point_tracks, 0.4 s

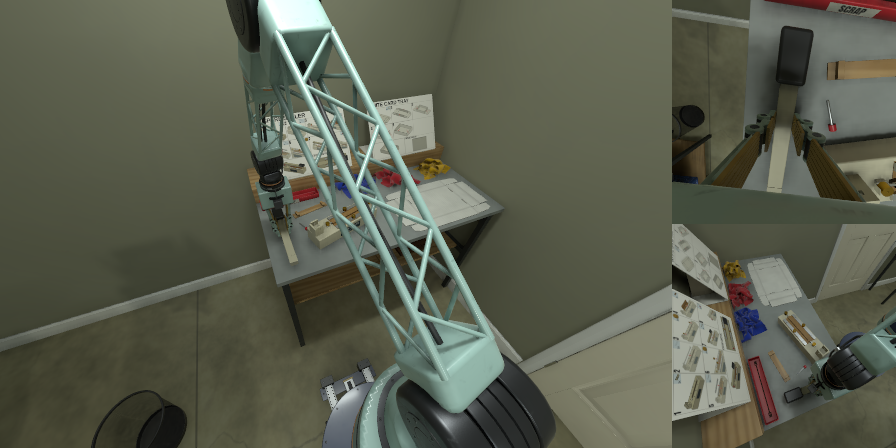R -230 23 1035, 0 70 71, 93 -27 26, 32. Camera 792, 0 -70 -71
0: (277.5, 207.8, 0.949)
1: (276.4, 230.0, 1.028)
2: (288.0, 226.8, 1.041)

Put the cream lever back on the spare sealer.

0: (277.1, 206.3, 0.943)
1: (277.1, 228.5, 1.023)
2: (286.8, 225.8, 1.035)
